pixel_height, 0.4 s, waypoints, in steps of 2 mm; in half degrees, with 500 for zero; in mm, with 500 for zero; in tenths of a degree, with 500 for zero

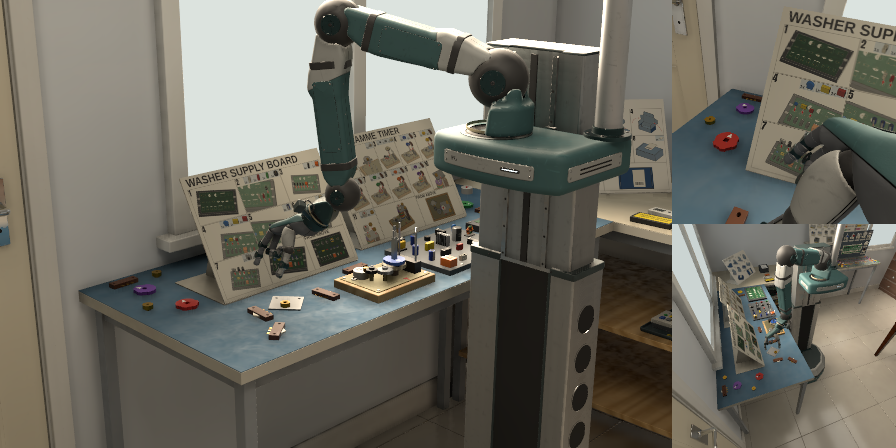R -152 747 2034, -42 86 -30, -58 0 82, 53, tips 15 1 124, 15 93 125, 6 44 74. Base. Camera 1625, 0 31 95, 100 1 0

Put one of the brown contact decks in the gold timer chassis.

R280272432500501500502t500498500i500501500m500500500 B500500500
